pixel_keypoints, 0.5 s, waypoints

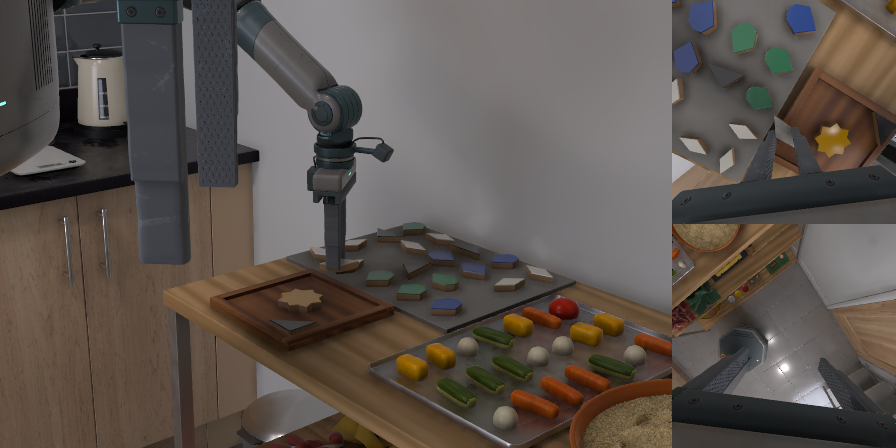R -80 -14 536, -1 95 32, -7 31 -95, 128. L -1 59 1616, 0 95 33, -21 32 -92, 29. Base. Camera 1487, 1 -95 -32

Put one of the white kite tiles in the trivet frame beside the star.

R350141499383411500327526500 L444493417436606423456595414 B500500500
